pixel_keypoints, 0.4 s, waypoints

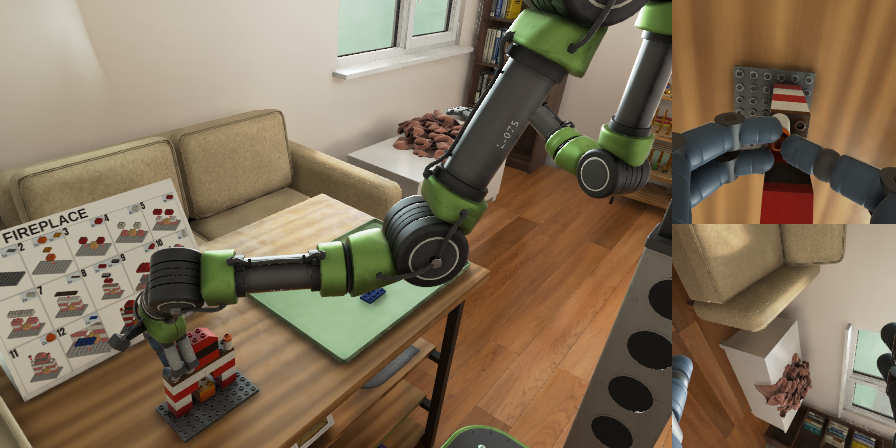R 361 -257 1453, -47 5 88, -30 -95 -10, 126, tips 0 -75 146, 12 74 147, -12 74 147. L -276 241 838, -4 85 52, -73 -38 57, 1, tips 0 7 130, 12 -10 131, -12 -13 132. Base. Camera 751, 4 -87 -50

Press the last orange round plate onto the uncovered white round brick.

R653353500629403500616330500t500500500i500500500m500500500 L327638505334715503340722506t500494497i500504499m500507496 B500500500
